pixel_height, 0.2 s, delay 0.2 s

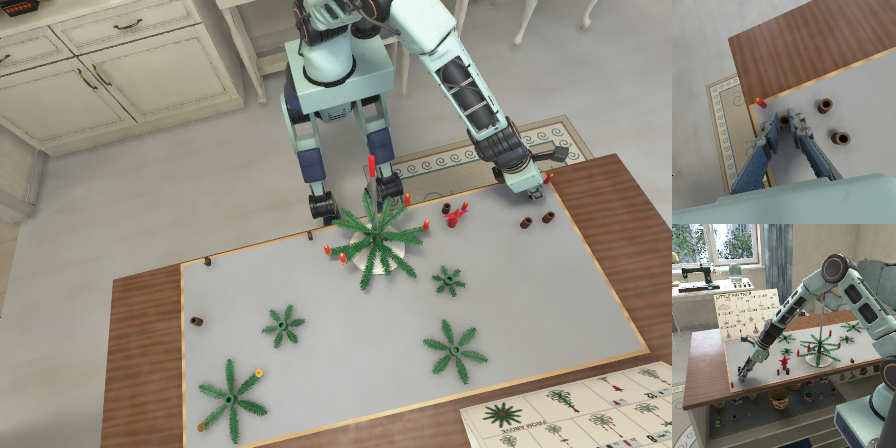R 396 805 449, 56 83 5, 9 0 -100, 18. Camera 849, -12 90 43, 99 13 0

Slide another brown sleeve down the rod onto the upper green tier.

R537185062500501500482
